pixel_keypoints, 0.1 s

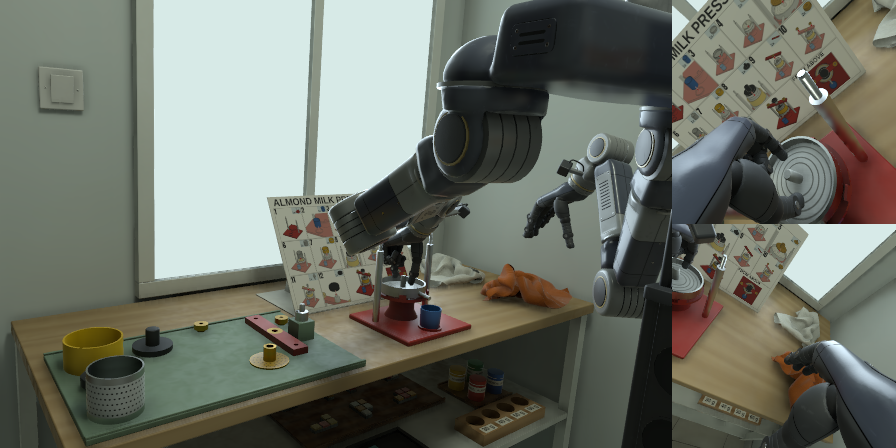R 491 32 1258, -5 98 18, -49 -18 85, 96, tips 15 -12 123, 21 106 124, 4 106 125, -13 107 122, -28 104 102. L 158 123 1286, -6 98 19, 54 19 -82, 26, tips 15 -18 124, 15 -75 126, 7 -44 74, -10 -40 66, -21 -40 59. Base. Camera 452, 6 -98 -18

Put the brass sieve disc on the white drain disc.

R716442500731527500690512500 L569485491570563493558556489t500500500i500500500m500500500r500500500l500501501 B500500500
